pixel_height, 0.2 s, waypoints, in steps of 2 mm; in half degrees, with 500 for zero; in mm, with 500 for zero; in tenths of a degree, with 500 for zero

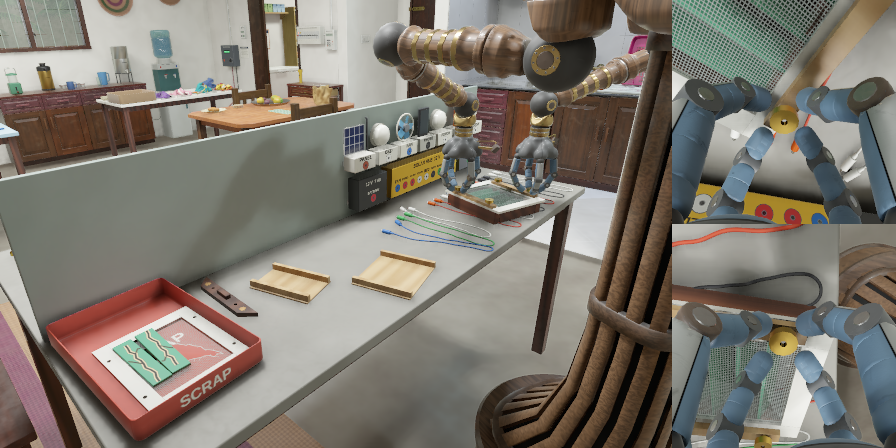R 661 515 1481, 0 100 0, -14 0 -99, 37, tips 0 -28 179, 29 0 179, 0 28 179, -29 0 179. L 423 516 1522, 0 100 0, 30 0 -95, 38, tips 0 29 179, 29 0 179, 0 -29 178, -28 0 179. Base. Camera 1397, -1 39 92, 100 3 0

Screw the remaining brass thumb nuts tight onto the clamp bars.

R530186441500451500500i500500500m500500500r501500500 L458185440500454500501t500500500i500500500m500500500r500500500 B500500500
